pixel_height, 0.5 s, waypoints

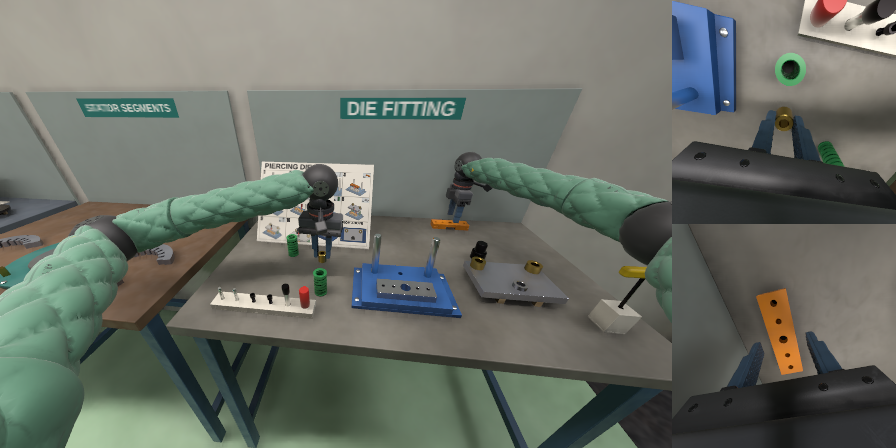R 477 417 811, 0 100 1, -13 1 -99, 60. L -40 385 518, 0 100 0, -99 0 16, 24. Base. Camera 473, 0 49 87, 100 0 0

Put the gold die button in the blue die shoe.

R453215055500500500500 L392263113500500500476 B500500500
